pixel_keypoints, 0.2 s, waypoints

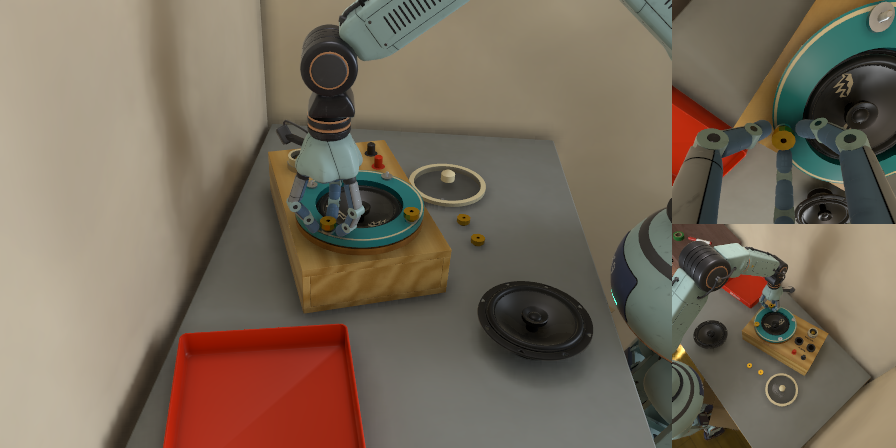R -11 -5 966, -1 82 57, 95 -18 27, 31, tips 0 -24 146, 20 11 147, -20 12 147. Base. Camera 688, 1 -82 -58

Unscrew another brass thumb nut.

R492389500477497502507491497t500500500i501500499m500500500 B500500500
